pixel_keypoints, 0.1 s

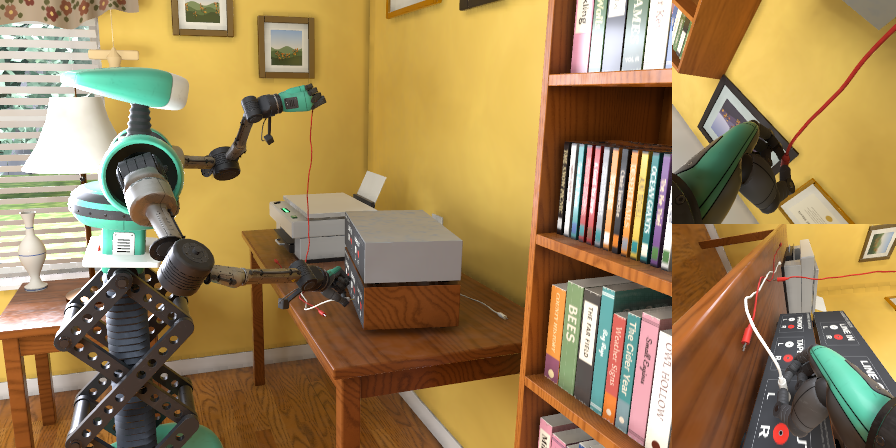R 34 213 1625, 72 60 36, -12 -41 91, 1, tips 17 35 106, 18 57 108, 6 45 63, -10 43 57, -22 42 52. L -55 -396 1810, 54 -43 73, -83 -12 54, 1, tips 17 -34 107, 18 -57 108, 6 -45 63, -10 -43 56, -22 -42 51. Base. Camera 1380, 0 -98 -22

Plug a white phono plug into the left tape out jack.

R483577502514614504514611500t501504498i501495498m500500500r500500500l501499500 L459325500480309499483309501t500494497i501506496m500500501r500500500l500500500
